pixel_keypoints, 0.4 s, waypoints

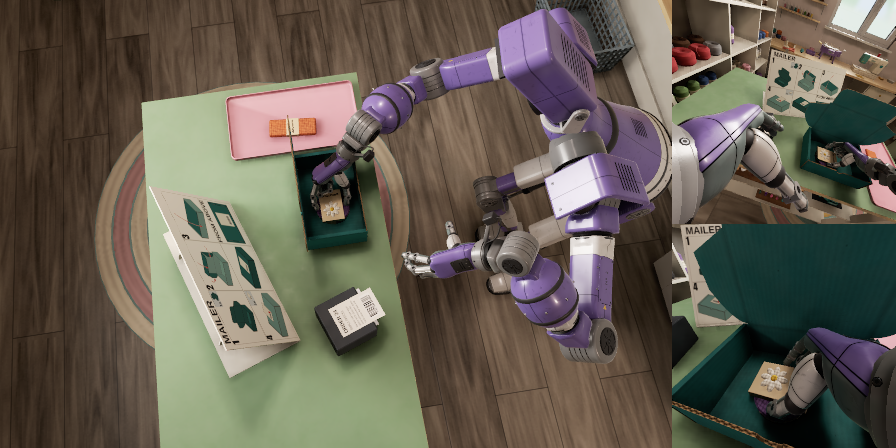R -13 -53 1736, 11 82 56, -99 15 -3, 42, tips 15 8 125, 15 86 126, 6 44 64, -10 42 56. L 202 39 1457, -31 -37 88, 80 -60 3, 96, tips 15 12 123, 21 -106 124, 4 -106 125, -13 -107 122. Base. Camera 2435, -2 -36 -93

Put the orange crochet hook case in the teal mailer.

R489406496507463497480470496t500495500i500505500m500499509r500498509 B500500500
